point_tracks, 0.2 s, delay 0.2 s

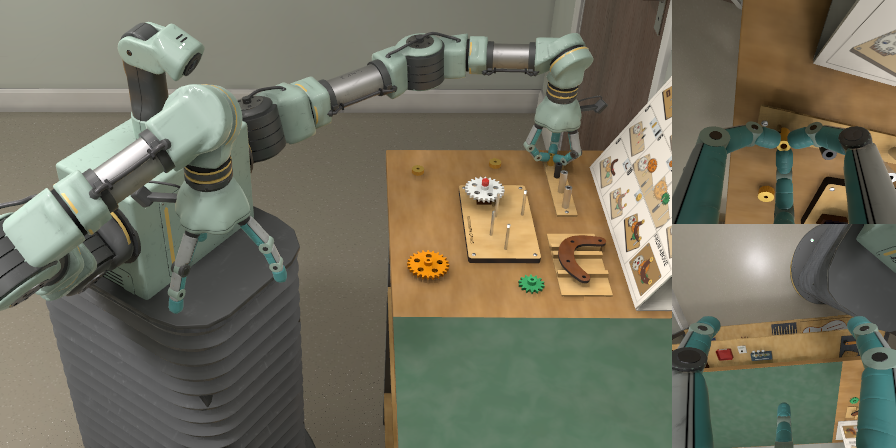R -156 60 1289, 1 78 63, 59 -51 63, 142, tips 0 -82 147, 71 41 147, -71 41 147. L 443 -133 1991, 1 78 62, 68 45 -57, 10, tips 0 13 132, 11 -6 132, -11 -6 132. Base. Camera 1163, -1 -78 -63
0: (210.2, 196.1, 1.213)
1: (175.7, 301.8, 1.238)
2: (257.1, 236.4, 1.339)
3: (0.000, -0.082, 0.147)
4: (0.071, 0.041, 0.147)
5: (-0.071, 0.041, 0.147)
10: (558.2, 108.5, 1.916)
11: (556.0, 161.3, 1.983)
12: (544.4, 155.4, 2.000)
13: (0.000, 0.013, 0.132)
14: (0.011, -0.006, 0.132)
15: (-0.011, -0.006, 0.132)
base: (0.000, 0.000, 0.000)

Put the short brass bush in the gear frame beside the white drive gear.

0: (209.9, 196.1, 1.213)
1: (175.6, 301.8, 1.238)
2: (257.0, 236.3, 1.339)
10: (559.1, 98.2, 1.899)
11: (555.0, 150.9, 1.968)
12: (547.1, 146.9, 1.980)
13: (0.000, 0.010, 0.130)
14: (0.007, -0.004, 0.130)
15: (-0.007, -0.004, 0.130)
